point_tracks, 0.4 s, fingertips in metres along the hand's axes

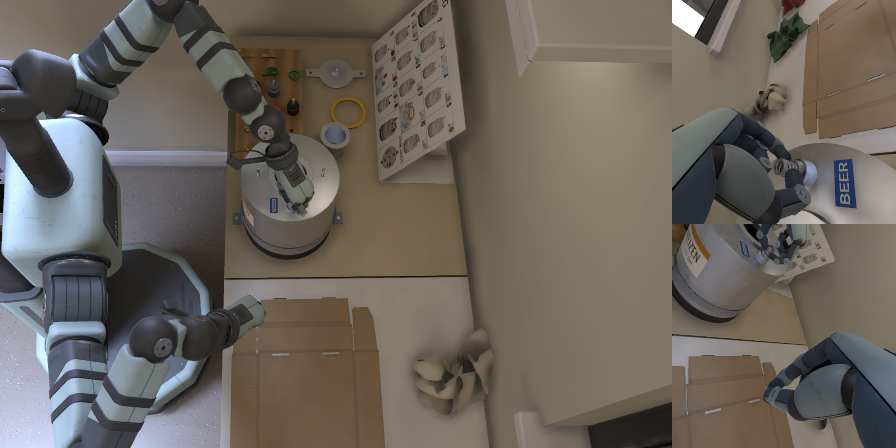R -169 179 1237, -9 40 91, 73 -60 33, 0, tips 13 37 104, 14 46 105, 5 37 57, -8 35 50. L -89 -38 1387, -9 41 91, -65 -71 26, 4, tips 15 -26 91, 15 -48 92, 6 -37 57, -8 -35 51. Base. Camera 2264, 9 -40 -91
0: (239.9, 301.4, 1.127)
1: (238.4, 324.0, 1.234)
2: (246.9, 317.0, 1.240)
3 thumb: (0.013, 0.037, 0.104)
4 index: (0.014, 0.046, 0.105)
5 middle: (0.005, 0.037, 0.057)
6 ring: (-0.008, 0.035, 0.050)
10: (293.4, 177.2, 1.278)
11: (287.9, 200.5, 1.390)
12: (295.2, 208.6, 1.384)
13 thumb: (0.015, -0.026, 0.091)
14 index: (0.015, -0.048, 0.092)
15 middle: (0.006, -0.037, 0.057)
16 ring: (-0.008, -0.035, 0.051)
base: (0.000, 0.000, 0.000)

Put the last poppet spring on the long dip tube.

0: (240.0, 301.4, 1.127)
1: (238.3, 324.1, 1.234)
2: (247.0, 317.0, 1.240)
3 thumb: (0.013, 0.039, 0.103)
4 index: (0.014, 0.044, 0.104)
10: (293.1, 177.5, 1.278)
11: (288.2, 201.0, 1.390)
12: (295.3, 208.8, 1.384)
13 thumb: (0.016, -0.026, 0.091)
